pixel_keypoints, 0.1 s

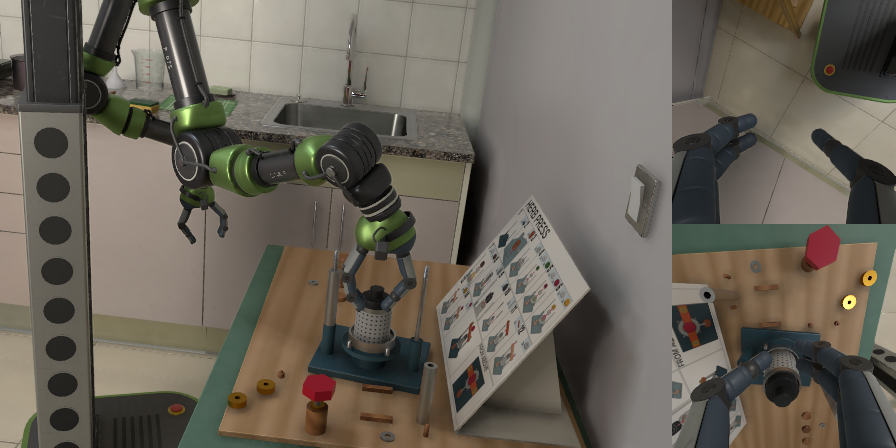R 58 118 1149, -14 92 36, -99 -15 -1, 24, tips 0 -22 145, 12 20 146, -12 20 146. L -347 28 1991, 15 89 42, -94 26 -23, 59, tips 0 39 145, 12 -37 146, -12 -37 146. Base. Camera 1500, 9 -93 -35

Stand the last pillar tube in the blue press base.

R582531475581643476555639474t500500500i500500500m500501500 L361453500355521500386507501t500500500i500500500m500500500 B500500500
